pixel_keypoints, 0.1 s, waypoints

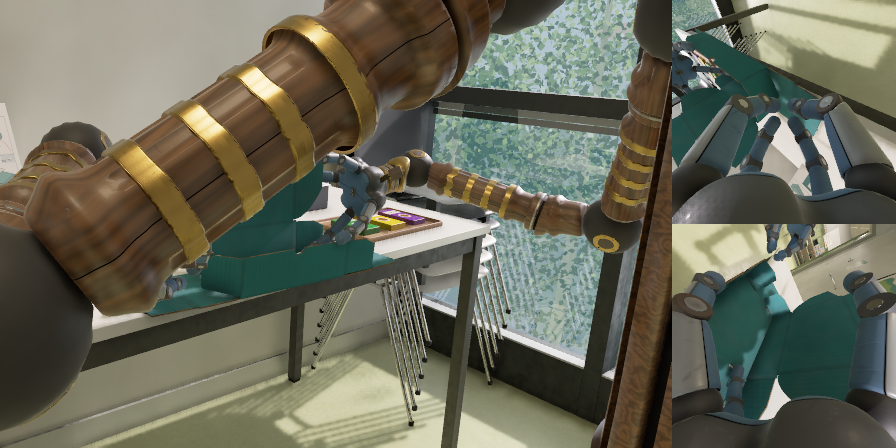R -52 -33 1222, -79 31 -52, -60 -53 60, 195, tips 0 -108 179, 109 0 179, 0 109 179, -110 -9 178. L -238 67 946, 19 50 84, 10 85 -52, 21, tips 0 20 178, 20 0 179, 0 -20 179, -21 0 179. Base. Camera 1128, 6 -97 -24

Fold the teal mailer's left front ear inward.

R520452502507523502443439502t500501500i500500500m501500500r491503496 L311506511345584508346555506t500497499i494500497m500506497r506500497 B500500500
